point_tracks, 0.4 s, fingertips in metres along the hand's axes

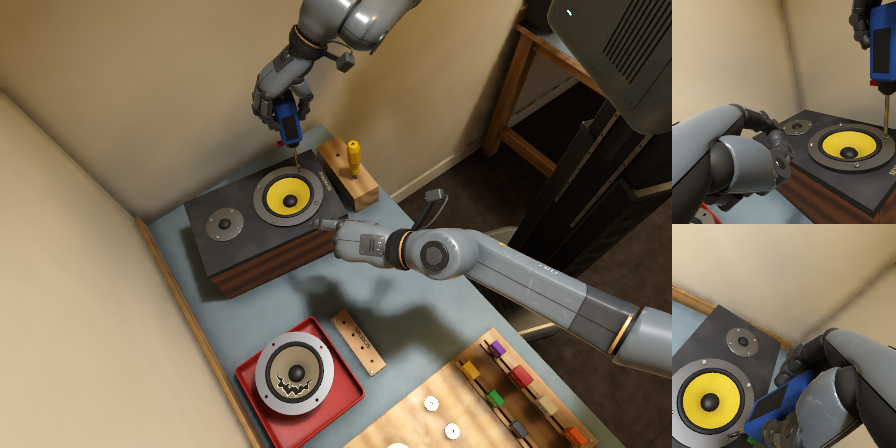R -88 -203 793, 9 47 88, -96 29 -6, 35, tips 17 25 123, 26 76 124, 6 79 124, -15 79 121. L 20 18 777, -20 0 98, 98 9 20, 0, tips 35 -78 94, 30 -110 121, 6 -40 65, -13 -38 59. Base. Camera 928, -9 -48 -87
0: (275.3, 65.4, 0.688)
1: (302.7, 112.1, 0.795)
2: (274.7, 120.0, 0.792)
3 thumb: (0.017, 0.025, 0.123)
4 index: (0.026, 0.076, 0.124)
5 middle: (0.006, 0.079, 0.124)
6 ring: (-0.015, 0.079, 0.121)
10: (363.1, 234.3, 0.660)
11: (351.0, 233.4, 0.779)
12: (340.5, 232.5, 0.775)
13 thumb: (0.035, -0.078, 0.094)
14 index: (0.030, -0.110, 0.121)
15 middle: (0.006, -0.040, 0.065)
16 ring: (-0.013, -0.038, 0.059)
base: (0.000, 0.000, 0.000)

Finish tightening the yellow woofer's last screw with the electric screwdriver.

0: (275.8, 62.1, 0.682)
1: (298.4, 110.2, 0.790)
2: (278.4, 117.3, 0.785)
3 thumb: (0.029, 0.057, 0.111)
4 index: (0.024, 0.058, 0.120)
5 middle: (0.005, 0.069, 0.122)
6 ring: (-0.016, 0.074, 0.120)
10: (363.7, 234.7, 0.659)
11: (351.4, 233.7, 0.778)
12: (341.0, 232.8, 0.774)
14 index: (0.029, -0.111, 0.120)
